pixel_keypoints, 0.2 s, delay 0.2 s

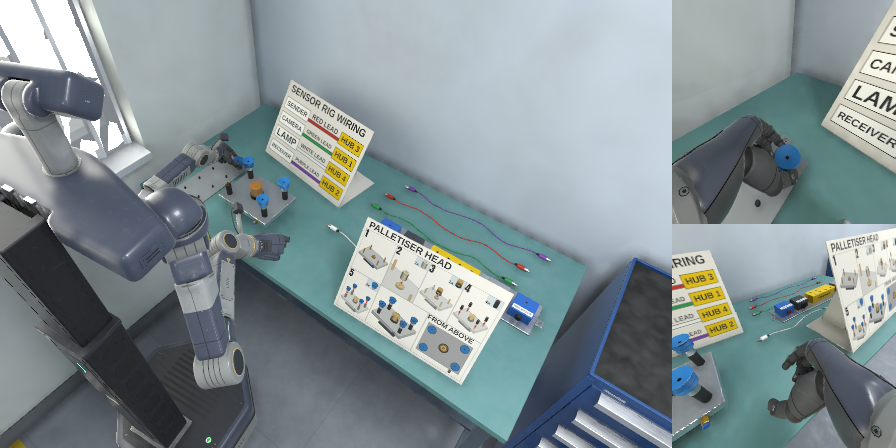R -189 49 1354, -5 1 100, 100 4 5, 32, tips 15 14 124, 16 79 125, 6 43 74, -10 40 66, -21 39 60. L -373 -238 1688, 55 39 74, 31 73 -61, 19, tips 15 -23 124, 14 -69 125, 7 -44 68, -10 -40 61, -21 -40 55. Base. Camera 1176, 4 -65 -76

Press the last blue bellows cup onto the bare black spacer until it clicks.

R434524500430522500444523500t501499500i500500500m500500500r500500499l500500500 L377376494401404497401398492t504462485i507537484m500500496r500499496l500499498 B500500500
